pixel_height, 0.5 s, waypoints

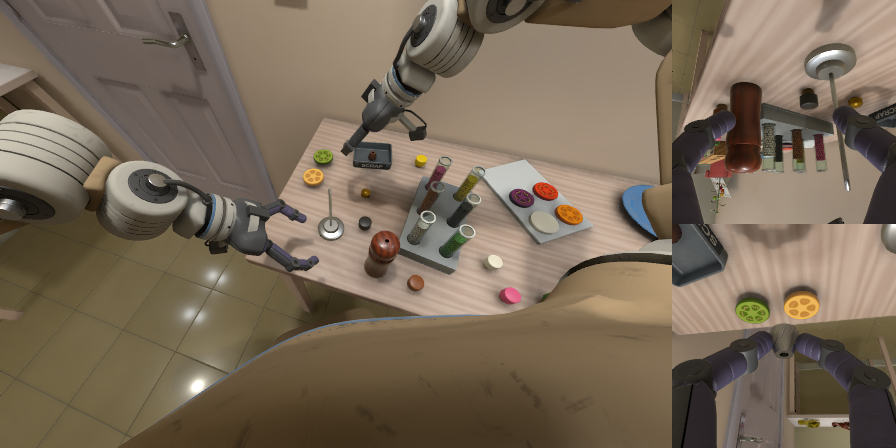R 33 326 395, -42 87 25, -50 0 -87, 15, tips 0 -16 146, 0 16 146. L -56 370 190, 64 74 20, -30 0 96, 74, tips 0 45 146, 0 -45 147. Base. Head -18 59. Camera 471, 0 86 51, 100 0 0

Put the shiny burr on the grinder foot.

R335162186499433500485t500513495i500481493 L305237101500500500501t500500500i500500500 B500500500 E500499
